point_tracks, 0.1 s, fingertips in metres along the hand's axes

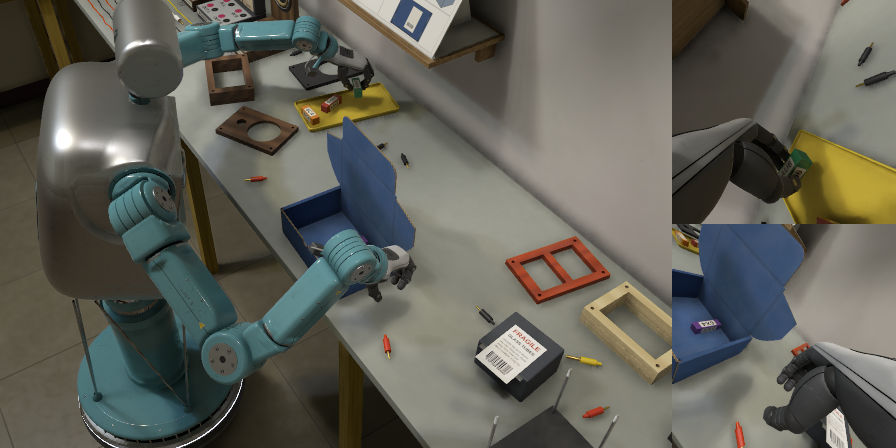R 98 121 1338, 5 67 74, 73 -53 43, 35, tips 16 22 124, 21 72 125, 4 71 125. L 57 -379 1942, 14 53 84, -99 13 8, 18, tips 16 -31 124, 20 -64 125, 4 -63 125. Base. Camera 1969, -1 -70 -71
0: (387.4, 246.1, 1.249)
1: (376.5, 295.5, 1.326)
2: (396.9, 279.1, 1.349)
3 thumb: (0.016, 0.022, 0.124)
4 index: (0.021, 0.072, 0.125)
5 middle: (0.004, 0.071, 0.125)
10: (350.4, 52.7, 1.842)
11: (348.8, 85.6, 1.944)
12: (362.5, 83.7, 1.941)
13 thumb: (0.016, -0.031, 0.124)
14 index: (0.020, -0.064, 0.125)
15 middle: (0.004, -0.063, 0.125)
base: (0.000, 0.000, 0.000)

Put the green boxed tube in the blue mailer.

0: (387.2, 246.1, 1.249)
1: (376.4, 295.5, 1.326)
2: (396.7, 279.2, 1.349)
3 thumb: (0.015, 0.021, 0.124)
5 middle: (0.004, 0.072, 0.125)
10: (344.4, 47.1, 1.798)
11: (346.5, 80.8, 1.899)
12: (354.9, 80.0, 1.896)
13 thumb: (0.016, -0.040, 0.122)
14 index: (0.020, -0.058, 0.123)
15 middle: (0.004, -0.059, 0.123)
